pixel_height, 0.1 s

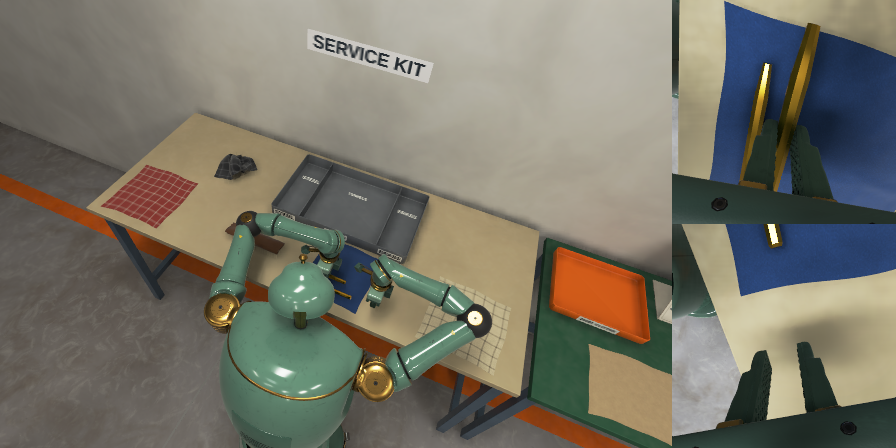R 215 1206 622, 0 100 0, 40 0 92, 24. L 48 1229 737, -1 100 1, 40 -1 92, 13. Base. Camera 1287, 5 78 62, 100 -7 0

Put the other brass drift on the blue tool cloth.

R378301084499500499500 L333278044500500499487 B500500500
